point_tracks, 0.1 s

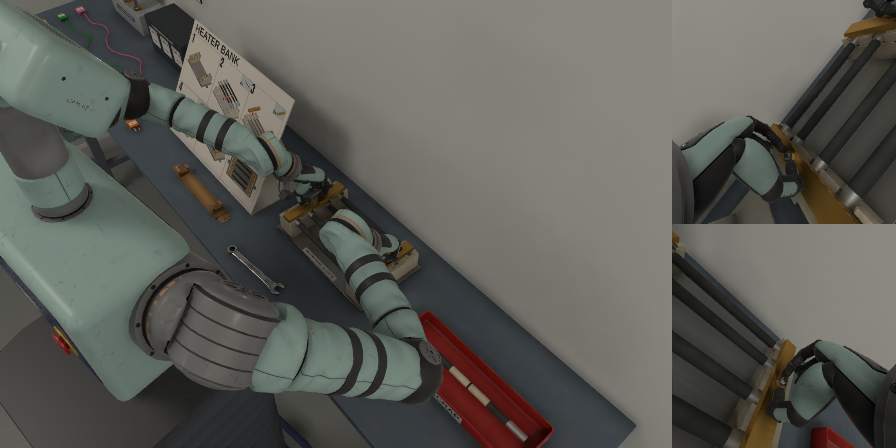R 96 85 1167, 2 64 76, 86 -40 32, 9, tips 13 24 90, 15 54 91, 6 38 53. L -50 -56 1284, 0 65 76, -85 40 -33, 10, tips 17 -24 90, 15 -54 91, 5 -37 53. Base. Camera 1011, -1 -64 -77
0: (384.1, 227.2, 1.076)
1: (375.4, 267.0, 1.163)
2: (387.1, 261.1, 1.172)
3: (0.013, 0.024, 0.090)
4: (0.015, 0.054, 0.091)
5: (0.006, 0.038, 0.053)
10: (311.1, 159.9, 1.192)
11: (307.4, 200.9, 1.279)
12: (318.6, 195.9, 1.288)
13: (0.017, -0.024, 0.090)
14: (0.015, -0.054, 0.091)
15: (0.005, -0.037, 0.053)
base: (0.000, 0.000, 0.000)

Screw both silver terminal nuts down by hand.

0: (385.5, 226.9, 1.075)
1: (378.3, 268.4, 1.160)
2: (386.3, 258.5, 1.175)
4: (0.014, 0.055, 0.091)
5: (0.006, 0.038, 0.052)
10: (310.6, 161.0, 1.192)
11: (309.0, 203.2, 1.276)
12: (316.9, 195.2, 1.291)
13: (0.016, -0.023, 0.090)
14: (0.015, -0.055, 0.091)
15: (0.005, -0.036, 0.060)
